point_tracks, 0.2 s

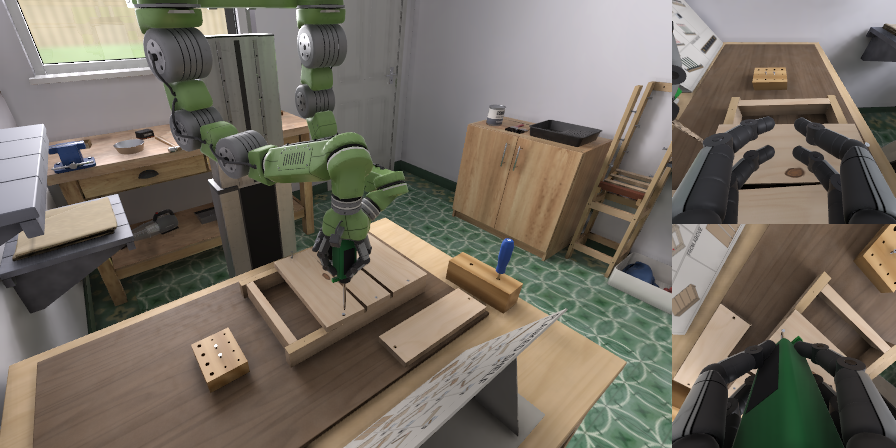R 19 94 761, -1 84 54, -97 -14 20, 18, tips 21 -16 144, 18 18 146, -18 16 145, -18 -17 145. L -30 80 893, -70 72 -6, -51 -44 74, 21, tips 18 19 146, 18 -18 147, -18 -18 146, -18 18 147. Base. Camera 700, -1 -86 -52
0: (345.0, 219.3, 0.697)
1: (352.0, 266.9, 0.758)
2: (335.3, 264.1, 0.765)
3: (0.021, -0.016, 0.144)
4: (0.018, 0.018, 0.146)
5: (-0.018, 0.016, 0.145)
6: (-0.018, -0.017, 0.145)
10: (355.4, 220.7, 0.900)
11: (319.5, 249.9, 0.908)
12: (327.3, 257.9, 0.878)
13: (0.018, 0.019, 0.146)
14: (0.018, -0.018, 0.147)
15: (-0.018, -0.018, 0.146)
16: (-0.018, 0.018, 0.147)
base: (0.000, 0.000, 0.000)

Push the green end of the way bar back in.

0: (345.1, 217.4, 0.694)
1: (348.8, 264.8, 0.756)
2: (338.6, 263.0, 0.761)
3: (0.019, 0.019, 0.120)
4: (0.018, -0.035, 0.104)
5: (-0.018, -0.034, 0.103)
6: (-0.018, 0.034, 0.103)
10: (355.5, 220.8, 0.900)
11: (319.8, 250.3, 0.907)
12: (327.1, 257.8, 0.879)
13: (0.018, 0.017, 0.147)
14: (0.018, -0.016, 0.147)
15: (-0.018, -0.016, 0.146)
16: (-0.018, 0.016, 0.147)
